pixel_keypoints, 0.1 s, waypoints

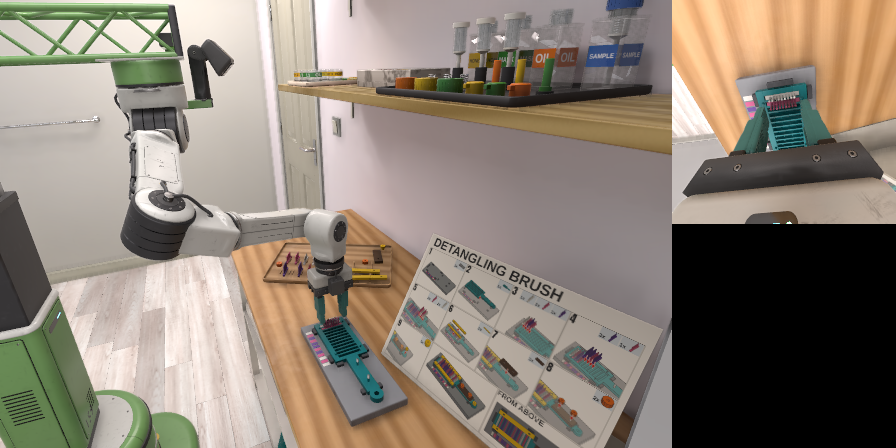R -10 215 919, 4 92 38, 91 -19 36, 46. Base. Camera 620, -4 -92 -38

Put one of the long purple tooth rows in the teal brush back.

R493543543483614534507599547 B500501500
